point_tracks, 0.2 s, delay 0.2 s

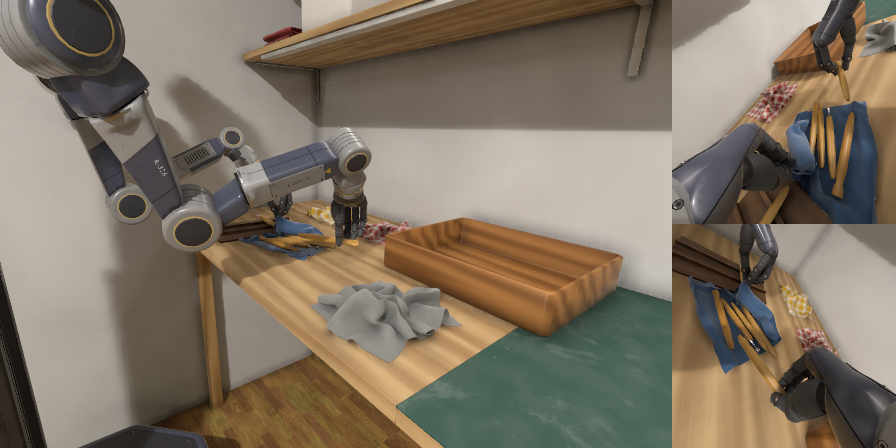R 12 34 828, -2 96 28, 6 -27 96, 5, tips 20 37 124, 17 59 126, 3 55 125, -12 50 121, -27 52 109. L -164 -29 1020, 7 98 17, -100 8 -5, 0, tips 13 -44 124, 23 -52 126, 3 -52 125, -13 -47 122, -28 -49 109. Base. Camera 1070, 1 -96 -27
0: (341.5, 186.2, 0.795)
1: (340.1, 239.4, 0.816)
2: (340.6, 236.1, 0.840)
3: (0.020, 0.037, 0.124)
4: (0.017, 0.059, 0.126)
5: (0.003, 0.055, 0.125)
6: (-0.012, 0.050, 0.121)
7: (-0.027, 0.052, 0.109)
10: (273.1, 170.1, 1.000)
11: (273.8, 212.9, 1.019)
12: (280.9, 212.4, 1.020)
13: (0.013, -0.044, 0.124)
14: (0.023, -0.052, 0.126)
15: (0.003, -0.052, 0.125)
16: (-0.013, -0.047, 0.122)
17: (-0.028, -0.049, 0.109)
base: (0.000, 0.000, 0.000)

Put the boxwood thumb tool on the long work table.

0: (341.1, 199.3, 0.724)
1: (340.2, 256.8, 0.747)
2: (338.9, 253.5, 0.766)
3: (0.020, 0.070, 0.107)
4: (0.020, 0.037, 0.117)
5: (0.004, 0.046, 0.121)
6: (-0.012, 0.047, 0.119)
7: (-0.027, 0.053, 0.109)
10: (273.2, 170.1, 1.000)
11: (273.9, 213.0, 1.019)
12: (280.9, 212.4, 1.020)
13: (0.020, -0.077, 0.106)
14: (0.019, -0.030, 0.116)
15: (0.005, -0.042, 0.120)
16: (-0.013, -0.046, 0.122)
